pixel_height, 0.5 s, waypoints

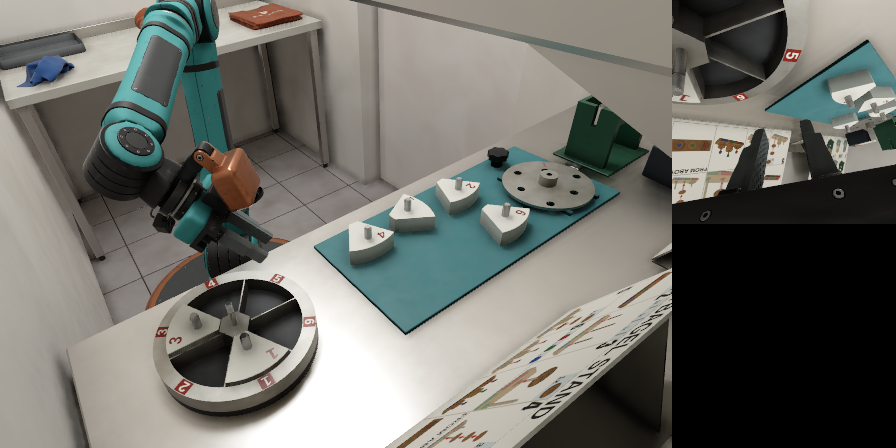R -149 443 529, 72 69 -3, 5 0 100, 34. Camera 583, -5 61 79, 100 7 0

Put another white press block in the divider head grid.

R357219092499428501500
